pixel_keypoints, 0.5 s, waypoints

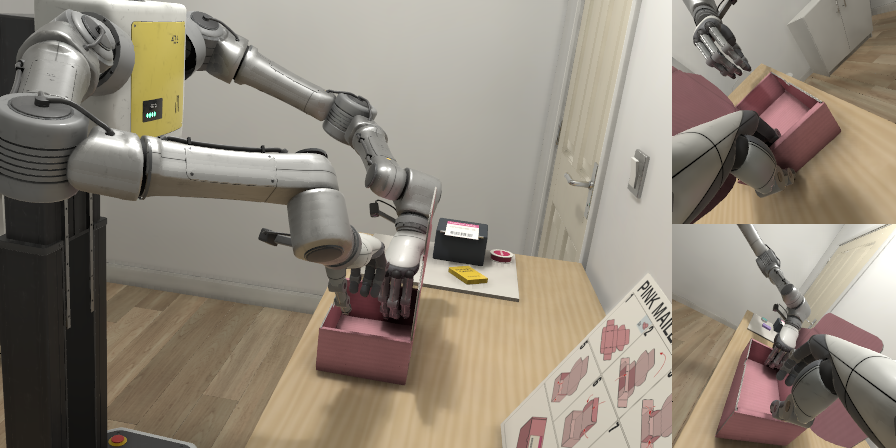R 25 112 1083, 4 82 57, 47 -52 71, 30, tips 15 27 134, 25 73 135, 6 74 135, -12 74 131. L 107 161 1310, -3 96 28, 29 -26 92, 8, tips 17 -38 133, 25 -63 135, 7 -61 134, -11 -60 131. Base. Camera 559, 9 -95 -30

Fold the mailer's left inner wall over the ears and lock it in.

R531550435521653453539616452t499500500i500501500m500499500r500500500 L561502490558587498556601484t499509500i500492500m500490500r500487500 B500500500
